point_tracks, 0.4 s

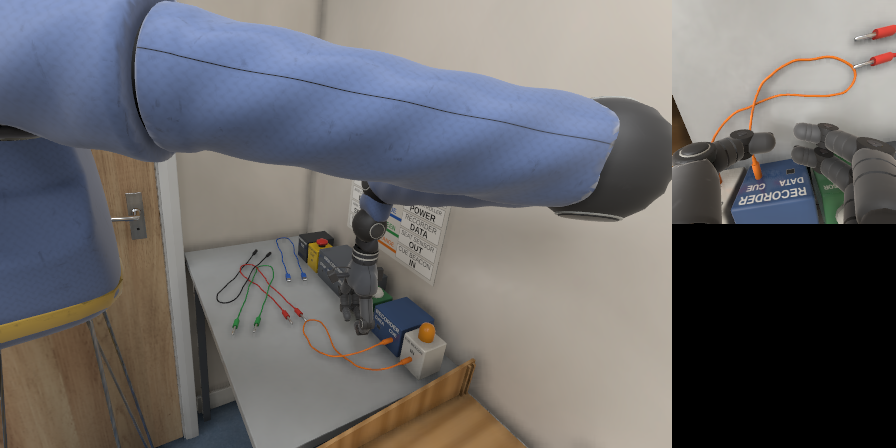R 47 245 863, -10 93 36, -26 -38 89, 19, tips 0 -22 158, 15 20 160, -15 20 160. Base. Camera 612, 9 -92 -37
0: (360.3, 280.3, 0.819)
1: (356.6, 327.5, 0.846)
2: (351.7, 317.5, 0.880)
3: (0.000, -0.022, 0.158)
4: (0.015, 0.020, 0.160)
5: (-0.015, 0.020, 0.160)
base: (0.000, 0.000, 0.000)

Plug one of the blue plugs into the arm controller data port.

0: (335.4, 262.1, 0.894)
1: (330.6, 306.0, 0.919)
2: (331.1, 297.3, 0.957)
